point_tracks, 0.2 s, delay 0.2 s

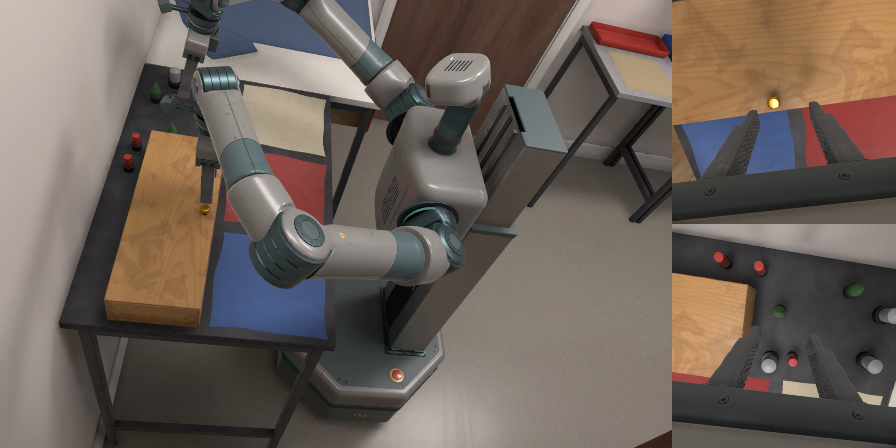R -364 -336 1322, -40 60 69, -4 -76 65, 60. L -272 -84 1166, -23 61 76, -2 -78 63, 65. Base. Camera 1054, 23 -61 -76
0: (195.6, 42.9, 1.239)
1: (182.4, 94.2, 1.296)
2: (187.0, 74.5, 1.347)
10: (210.7, 142.9, 1.075)
11: (210.1, 169.4, 1.192)
12: (205.2, 198.6, 1.139)
base: (0.000, 0.000, 0.000)

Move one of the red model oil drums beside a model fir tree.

0: (194.0, 42.6, 1.232)
1: (179.7, 93.2, 1.292)
2: (184.8, 72.7, 1.342)
10: (210.7, 142.8, 1.075)
11: (210.1, 169.2, 1.192)
12: (205.2, 198.4, 1.139)
